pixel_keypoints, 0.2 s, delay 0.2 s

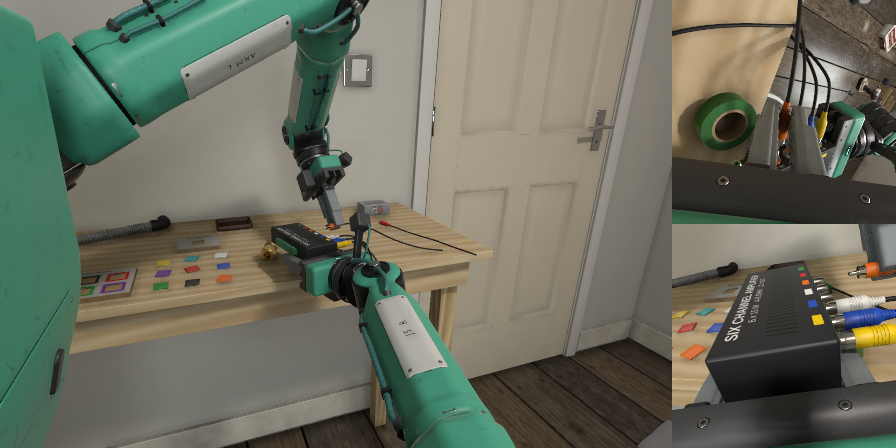R -54 58 721, -56 -19 81, 83 -16 54, 60. L -1 -4 785, 32 91 -24, 44 -37 -82, 10. Camera 324, 0 -95 -31

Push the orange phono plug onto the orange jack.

R507575500453552504486541497 L478423489499501493494507483
